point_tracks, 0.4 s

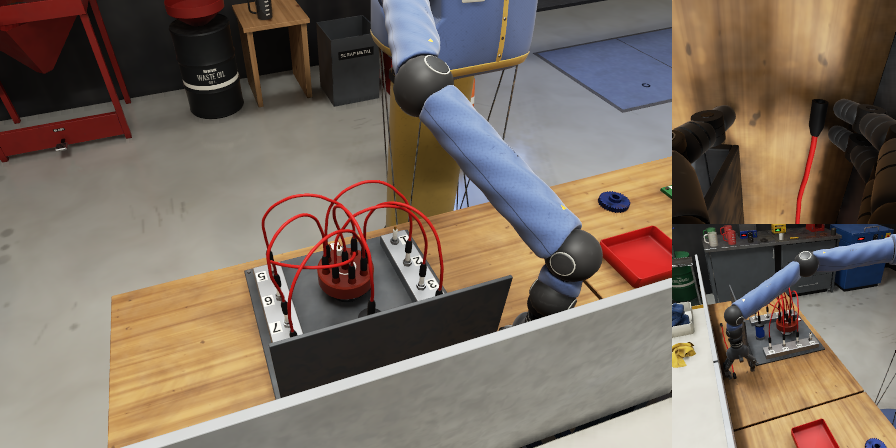R 399 324 1076, 4 74 68, 30 64 -71, 99, tips 0 -62 177, 15 60 178, -15 60 178. Base. Camera 1003, -4 -74 -67
0: (533.0, 341.5, 0.994)
1: (505.1, 350.9, 1.118)
2: (536.3, 398.0, 1.033)
3: (0.000, -0.062, 0.177)
4: (0.015, 0.060, 0.178)
5: (-0.015, 0.060, 0.178)
base: (0.000, 0.000, 0.000)

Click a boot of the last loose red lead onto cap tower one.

0: (533.2, 341.4, 0.994)
1: (508.2, 355.3, 1.109)
2: (533.2, 392.9, 1.042)
3: (0.000, -0.049, 0.177)
4: (0.015, 0.047, 0.178)
5: (-0.015, 0.048, 0.178)
